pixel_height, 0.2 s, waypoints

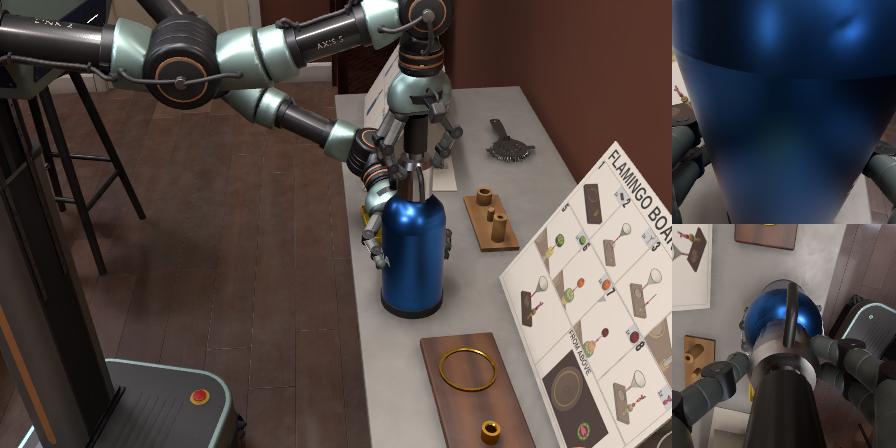R 102 547 894, 0 100 -1, -96 0 -28, 47, tips 0 -34 145, 12 27 146, -12 33 146. L 104 720 900, 27 26 -93, -96 0 -28, 92, tips 0 57 145, 12 -52 147, -12 -52 147. Base. Camera 815, -2 59 81, 100 3 0

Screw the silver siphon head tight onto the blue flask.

R415162267500499500505t500497500i500504500m500504500 L413253094500499501485t500470499i500522499m500521499 B500500500
